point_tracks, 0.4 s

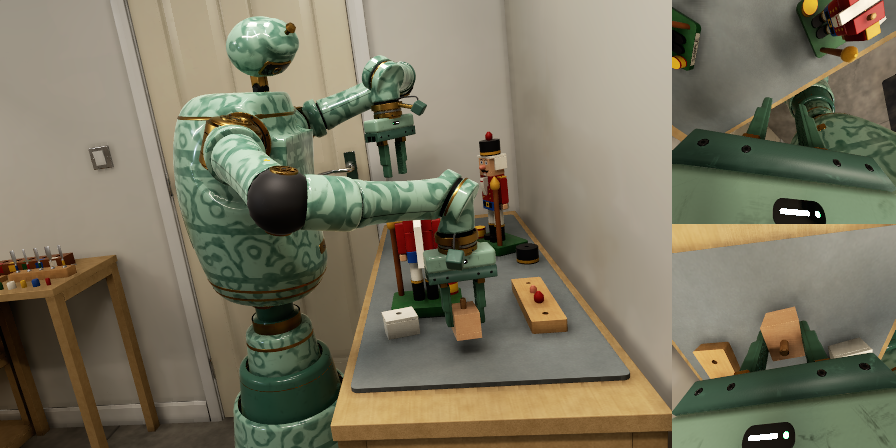R 220 158 864, 16 96 23, -99 15 6, 41. L 135 -123 1160, 15 96 23, -81 26 -52, 33. Base. Camera 1255, -15 -96 -23
0: (456.7, 248.8, 0.836)
1: (481.9, 313.1, 0.862)
2: (445.8, 317.9, 0.866)
10: (387.2, 116.5, 1.133)
11: (385.2, 171.7, 1.146)
12: (402.8, 167.0, 1.174)
base: (0.000, 0.000, 0.000)

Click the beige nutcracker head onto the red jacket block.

0: (442.5, 184.0, 0.844)
1: (461.6, 248.3, 0.882)
2: (437.8, 256.2, 0.861)
10: (387.1, 116.4, 1.133)
11: (385.1, 171.7, 1.147)
12: (402.7, 167.0, 1.175)
